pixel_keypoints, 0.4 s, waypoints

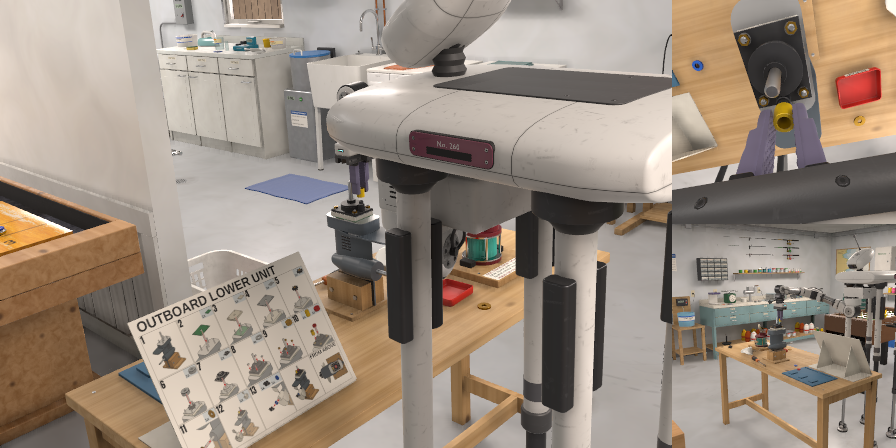R 59 -88 1853, 7 94 33, 71 -28 64, 17. Base. Camera 858, -7 -94 -33

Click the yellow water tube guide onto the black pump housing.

R520379502521452505526449499 B500500500
